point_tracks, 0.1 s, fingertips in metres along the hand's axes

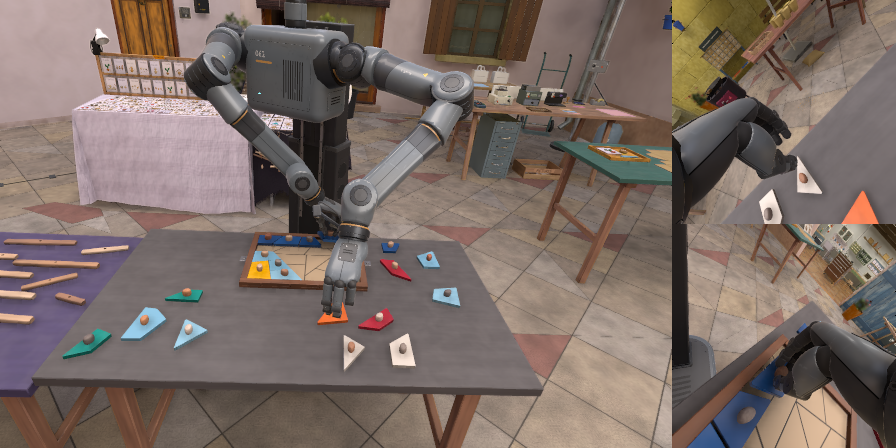R -18 22 1212, -6 87 50, 96 -8 26, 11, tips 16 31 123, 25 59 124, 6 59 124, -14 43 56. L -2 163 782, -6 87 48, 21 -46 86, 27, tips 17 -25 124, 25 -69 125, 6 -68 124, -13 -40 66. Base. Camera 674, 6 -87 -49
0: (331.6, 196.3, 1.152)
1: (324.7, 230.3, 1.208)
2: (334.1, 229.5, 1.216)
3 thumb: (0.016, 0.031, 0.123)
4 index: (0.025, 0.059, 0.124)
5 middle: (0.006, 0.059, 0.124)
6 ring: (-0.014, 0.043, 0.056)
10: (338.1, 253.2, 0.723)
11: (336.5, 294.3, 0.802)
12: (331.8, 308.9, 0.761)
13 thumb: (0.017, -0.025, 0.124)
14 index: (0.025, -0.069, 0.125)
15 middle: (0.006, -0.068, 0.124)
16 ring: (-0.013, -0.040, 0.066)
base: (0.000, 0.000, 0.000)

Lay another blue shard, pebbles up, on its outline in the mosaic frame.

0: (331.5, 196.2, 1.152)
1: (326.4, 230.1, 1.209)
2: (332.4, 229.5, 1.214)
3 thumb: (0.015, 0.039, 0.121)
4 index: (0.025, 0.055, 0.123)
5 middle: (0.006, 0.055, 0.122)
6 ring: (-0.013, 0.042, 0.056)
10: (338.0, 253.1, 0.723)
11: (336.4, 294.3, 0.802)
12: (331.7, 308.9, 0.761)
15 middle: (0.006, -0.069, 0.124)
